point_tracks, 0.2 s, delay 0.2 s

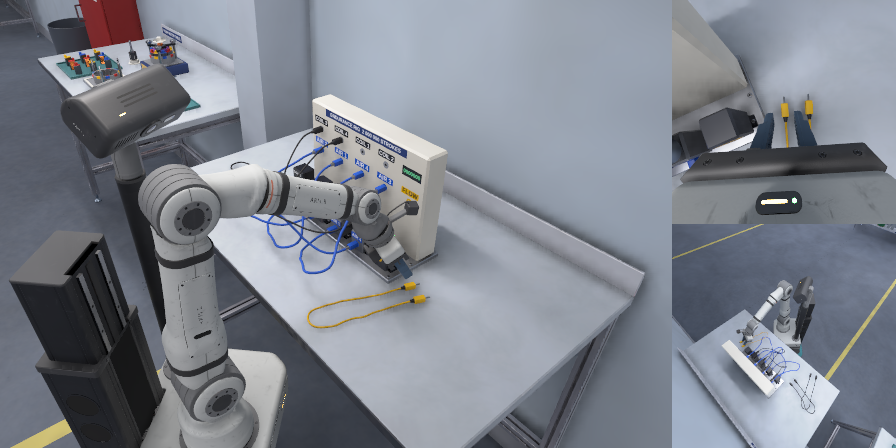R 151 99 1133, 48 61 64, 32 55 -77, 29. Base. Camera 811, 0 -81 -58
0: (379.7, 235.2, 1.056)
1: (397.4, 260.1, 1.151)
2: (406.6, 273.5, 1.114)
base: (0.000, 0.000, 0.000)

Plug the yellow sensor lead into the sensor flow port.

0: (381.5, 240.3, 1.067)
1: (399.0, 264.8, 1.161)
2: (408.0, 278.2, 1.124)
